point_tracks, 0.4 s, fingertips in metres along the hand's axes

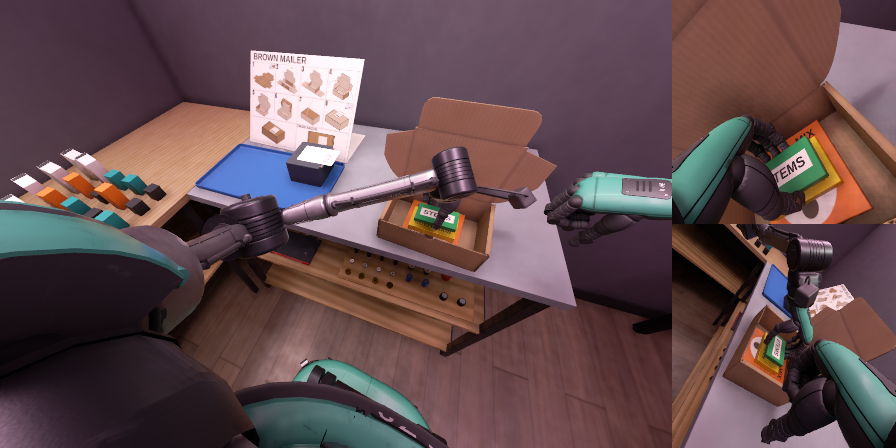R 381 9 396, -4 45 89, -84 -50 22, 16, tips 12 2 126, 20 32 79, 6 34 78, -9 31 73, -19 32 68. L 249 -23 537, 6 62 78, -45 72 -53, 51, tips 16 -12 124, 21 -78 125, 4 -78 125, -13 -78 122, -27 -74 109. Base. Head 26 45. Camera 1282, -6 -62 -78
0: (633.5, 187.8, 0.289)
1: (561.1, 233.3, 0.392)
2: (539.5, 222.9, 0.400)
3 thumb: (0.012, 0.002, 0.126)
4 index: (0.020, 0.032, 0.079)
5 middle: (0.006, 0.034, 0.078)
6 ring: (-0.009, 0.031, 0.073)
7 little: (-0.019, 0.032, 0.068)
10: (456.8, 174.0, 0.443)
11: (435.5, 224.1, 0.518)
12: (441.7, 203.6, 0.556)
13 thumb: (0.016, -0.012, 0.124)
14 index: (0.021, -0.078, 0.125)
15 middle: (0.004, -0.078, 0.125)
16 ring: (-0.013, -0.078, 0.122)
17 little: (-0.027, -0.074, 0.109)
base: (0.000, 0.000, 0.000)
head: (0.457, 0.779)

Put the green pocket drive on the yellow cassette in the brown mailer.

0: (633.8, 188.0, 0.289)
1: (561.1, 233.4, 0.392)
2: (539.7, 223.1, 0.400)
5 middle: (0.006, 0.033, 0.079)
6 ring: (-0.009, 0.031, 0.074)
7 little: (-0.018, 0.032, 0.069)
10: (454.2, 179.2, 0.454)
11: (434.4, 225.2, 0.533)
12: (439.2, 209.3, 0.562)
13 thumb: (0.016, -0.035, 0.121)
14 index: (0.021, -0.066, 0.123)
15 middle: (0.005, -0.071, 0.124)
16 ring: (-0.012, -0.075, 0.121)
